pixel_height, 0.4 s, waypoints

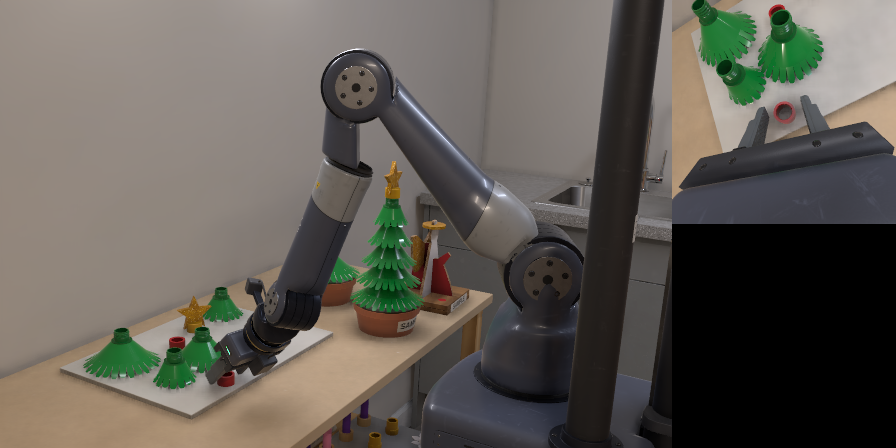R -164 557 1206, -51 71 49, 70 0 72, 48. Base. Camera 588, 1 24 97, 100 -3 0

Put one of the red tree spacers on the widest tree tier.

R226372026500500500500 B500500500
